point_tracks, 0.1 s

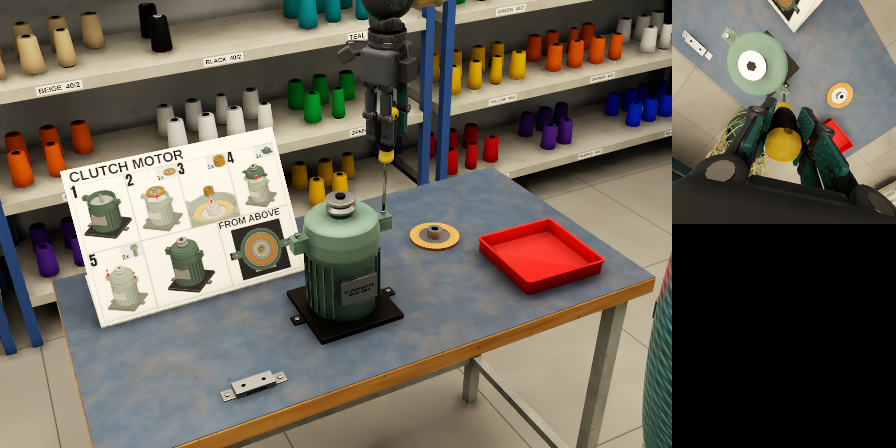R 87 -165 1288, 3 86 52, 59 -43 68, 31. Base. Camera 882, -3 -86 -52
0: (386.1, 59.7, 1.226)
1: (377.5, 132.4, 1.270)
2: (393.6, 122.3, 1.305)
base: (0.000, 0.000, 0.000)

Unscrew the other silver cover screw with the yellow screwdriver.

0: (386.0, 60.6, 1.229)
1: (385.4, 130.2, 1.283)
2: (386.6, 125.4, 1.300)
